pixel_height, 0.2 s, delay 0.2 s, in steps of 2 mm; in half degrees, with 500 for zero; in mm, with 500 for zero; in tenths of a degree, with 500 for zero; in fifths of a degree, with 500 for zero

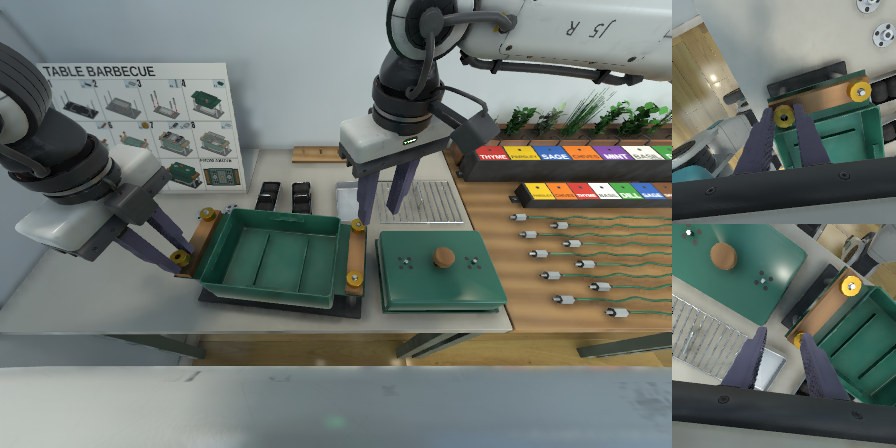R 72 314 247, 0 100 0, -91 0 -41, 44. L -256 344 177, 1 100 0, 26 0 96, 25. Base. Head 0 55. Camera 1294, 0 82 57, 100 0 0

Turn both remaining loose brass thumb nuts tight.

R361215483500429500500 L176255475500500500475 B500500500
